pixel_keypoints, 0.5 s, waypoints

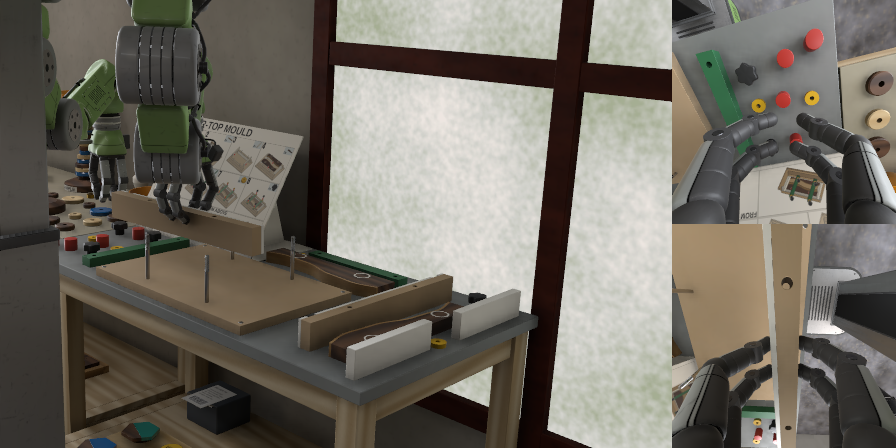R -271 -19 1617, -3 97 25, -64 17 -75, 21, tips 18 -18 146, 18 20 146, -18 20 146, -18 -18 146. L -505 -63 1971, -3 97 23, -53 -22 82, 20, tips 18 21 145, 18 -15 144, -18 -15 144, -18 15 144. Base. Camera 1333, 4 -97 -24

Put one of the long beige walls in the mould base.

R346394502352489498340492505t500525488i500465481m500465481r500535480 L272379500270456503277463497t500505502i500490503m500490503r500510503 B500500500
